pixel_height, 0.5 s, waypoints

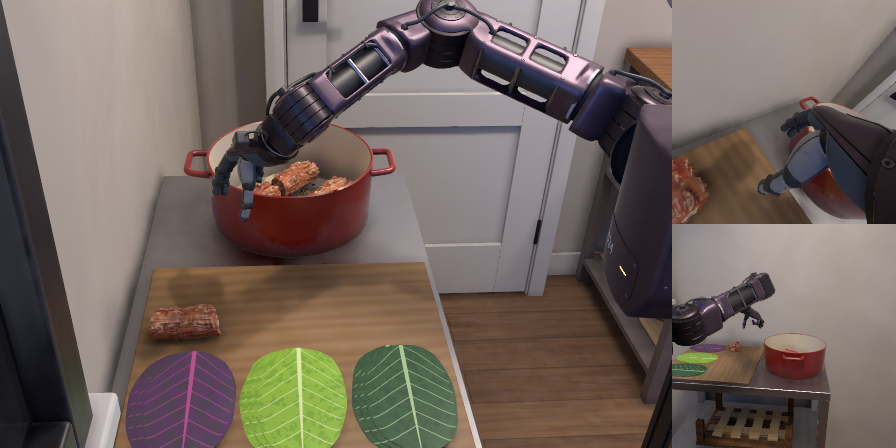R -142 595 969, -26 95 -16, -52 1 86, 70, tips 13 -2 105, 20 80 105, 6 80 106, -8 34 55, -18 32 50. Base. Camera 763, 1 55 84, 100 -2 0

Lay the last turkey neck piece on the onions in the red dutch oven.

R183263123496524512499t500500500i500500500m500500500r500500500l500500500 B500500500
